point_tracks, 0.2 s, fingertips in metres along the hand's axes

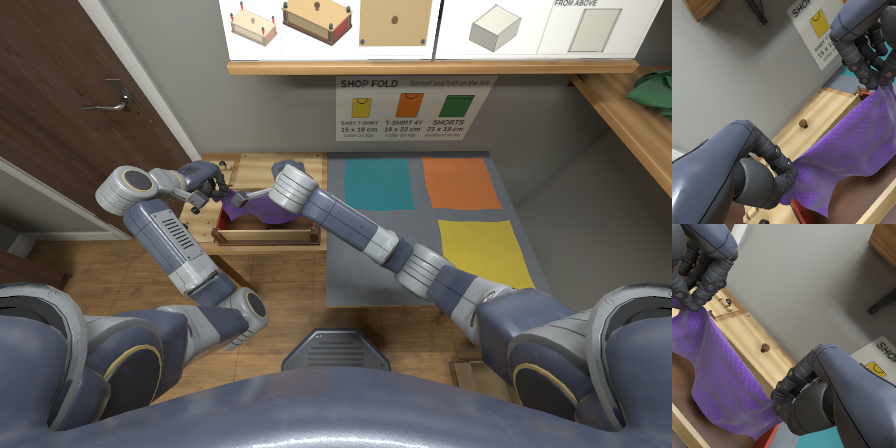R -132 -87 653, -5 35 94, -30 -90 32, 0, tips 14 39 123, 21 49 125, 5 49 124, -13 47 121, -27 49 110. L -305 -85 649, 5 34 94, -27 91 -32, 0, tips 15 -43 122, 22 -48 125, 7 -52 127, -13 -47 122, -27 -49 109. Base. Head 0 60. Camera 725, 0 -50 -87
0: (278.3, 165.2, 0.540)
1: (286.9, 193.8, 0.650)
2: (285.2, 187.4, 0.656)
3 thumb: (0.014, 0.039, 0.123)
4 index: (0.021, 0.049, 0.125)
5 middle: (0.005, 0.049, 0.124)
6 ring: (-0.013, 0.047, 0.121)
7 little: (-0.027, 0.049, 0.110)
10: (194.3, 165.9, 0.537)
11: (219.3, 194.4, 0.646)
12: (222.5, 188.0, 0.652)
13 thumb: (0.015, -0.043, 0.122)
14 index: (0.022, -0.048, 0.125)
15 middle: (0.007, -0.052, 0.127)
16 ring: (-0.013, -0.047, 0.122)
17 little: (-0.027, -0.049, 0.109)
base: (0.000, 0.000, 0.000)
head: (0.001, 1.048)

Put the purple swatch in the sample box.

0: (279.6, 170.9, 0.552)
1: (287.8, 198.1, 0.661)
2: (286.1, 191.8, 0.667)
3 thumb: (0.019, 0.071, 0.106)
4 index: (0.019, 0.029, 0.115)
5 middle: (0.005, 0.040, 0.120)
10: (197.3, 171.9, 0.548)
11: (221.4, 199.0, 0.658)
12: (224.5, 192.6, 0.664)
13 thumb: (0.020, -0.072, 0.106)
14 index: (0.018, -0.028, 0.115)
15 middle: (0.005, -0.038, 0.119)
